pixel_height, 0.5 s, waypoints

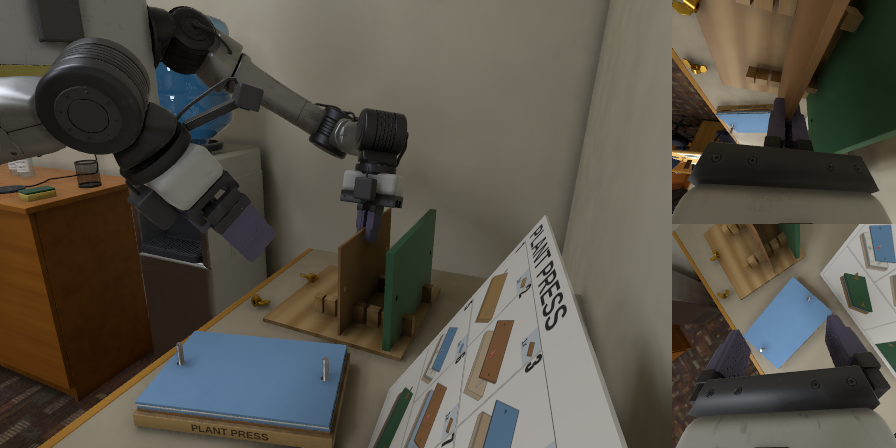R -113 147 429, 45 78 43, 67 2 -74, 94. L 55 246 683, -12 96 -24, 90 0 -44, 4. Base. Camera 392, 0 32 95, 100 0 0

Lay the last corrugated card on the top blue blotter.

R229225245 L367216175499500501496 B500500500
